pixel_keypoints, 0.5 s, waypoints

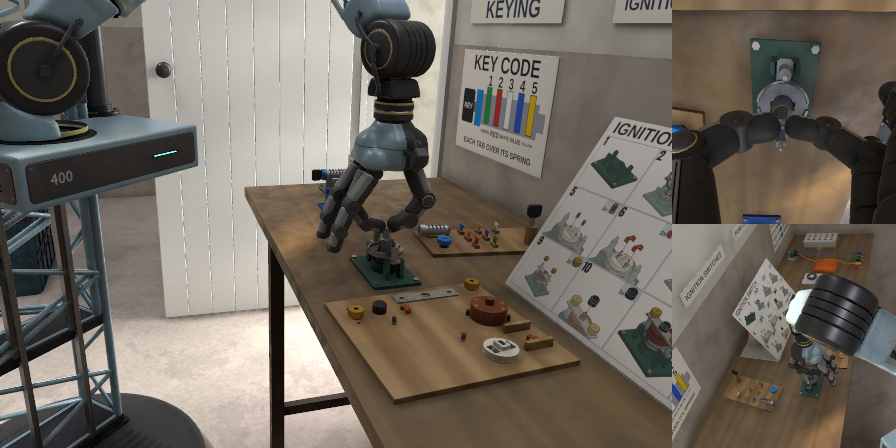R 80 9 895, -4 94 33, -95 7 -29, 3, tips 0 -15 158, 30 95 177, 0 11 160, -30 94 176. Camera 376, 3 -94 -33

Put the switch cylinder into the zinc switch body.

R552410504553517503543519505t500503498i500501500m500494497r500501500
